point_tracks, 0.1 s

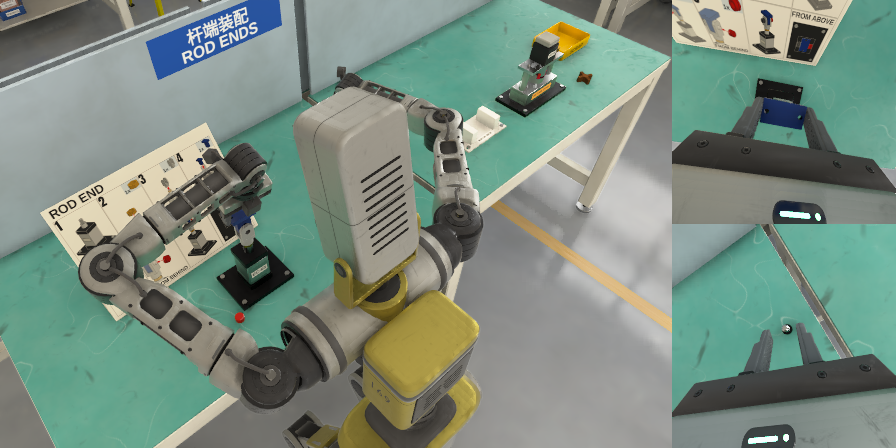R 0 -305 1570, -17 19 97, 93 -29 22, 34. L -205 -25 1149, -21 39 90, 78 -49 39, 56. Base. Camera 1100, -2 -65 -76
0: (342.8, 101.7, 1.454)
1: (326.5, 120.8, 1.564)
2: (343.7, 116.2, 1.576)
10: (241.8, 185.7, 1.041)
11: (253.7, 202.7, 1.164)
12: (223.6, 219.7, 1.134)
base: (0.000, 0.000, 0.000)

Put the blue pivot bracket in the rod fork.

0: (343.0, 101.6, 1.454)
1: (326.6, 120.7, 1.564)
2: (343.8, 116.1, 1.576)
10: (243.1, 190.3, 1.048)
11: (253.0, 206.9, 1.169)
12: (225.9, 222.4, 1.142)
